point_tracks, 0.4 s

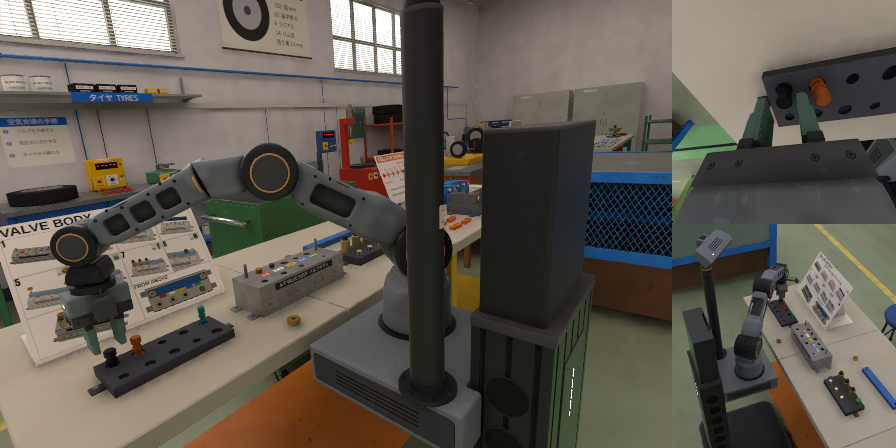R -418 212 686, 7 97 25, 67 -23 71, 32. Base. Camera 1262, -7 -97 -24
0: (90.8, 277.9, 0.656)
1: (89.8, 345.6, 0.668)
2: (120.8, 332.9, 0.704)
base: (0.000, 0.000, 0.000)

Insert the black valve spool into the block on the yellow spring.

0: (94.1, 288.7, 0.662)
1: (92.6, 355.7, 0.673)
2: (123.3, 342.8, 0.710)
